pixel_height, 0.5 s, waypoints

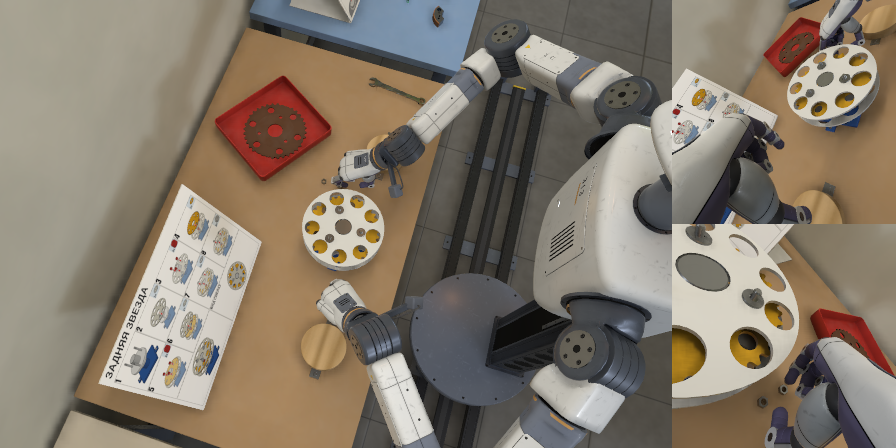R 91 1275 574, 1 100 0, -100 1 1, 16, tips 16 24 106, 17 66 107, 6 43 74, -10 40 66, -21 39 59. L 59 1126 230, 0 100 -1, 53 -1 -85, 49, tips 15 -3 124, 15 -91 125, 6 -44 74, -10 -40 66, -22 -39 60. Base. Camera 1321, 3 94 35, 100 -4 0

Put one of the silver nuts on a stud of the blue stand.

R351190017500500500494t501504500i500499501m500500501r499500501l500500500 L343306196500500500499t500500500i500500500m500500499r500500500l500500500 B500500500
